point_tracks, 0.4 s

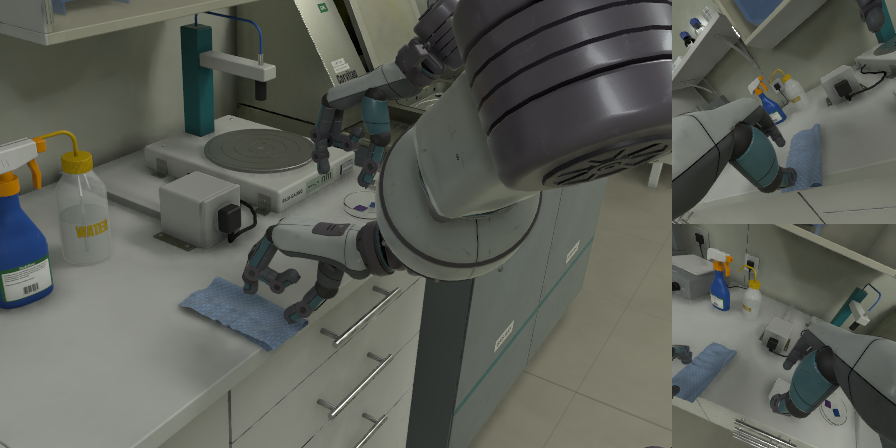R 13 -82 1103, -17 94 29, -83 -29 47, 31, tips 21 22 154, 22 93 155, 9 54 93. L -81 95 980, -47 71 52, 83 56 -1, 25, tips 22 -27 153, 22 -91 154, 8 -54 92. Camera 594, 5 -89 -46
0: (358.0, 85.9, 1.068)
1: (358.3, 171.6, 1.091)
2: (329.1, 162.7, 1.115)
3: (0.021, 0.022, 0.154)
4: (0.022, 0.093, 0.155)
5: (0.009, 0.054, 0.093)
10: (315.0, 231.3, 0.917)
11: (287.4, 305.8, 0.980)
12: (258.7, 286.4, 0.980)
13: (0.022, -0.027, 0.153)
14: (0.022, -0.091, 0.154)
15: (0.008, -0.054, 0.092)

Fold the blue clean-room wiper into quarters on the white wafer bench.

0: (357.9, 86.2, 1.068)
1: (358.2, 171.9, 1.091)
2: (329.0, 162.9, 1.115)
3: (0.021, 0.022, 0.153)
4: (0.021, 0.094, 0.155)
10: (343.4, 276.0, 0.909)
11: (298.5, 333.1, 0.981)
12: (275.4, 306.0, 0.981)
13: (0.022, -0.025, 0.153)
14: (0.022, -0.090, 0.154)
15: (0.008, -0.054, 0.093)
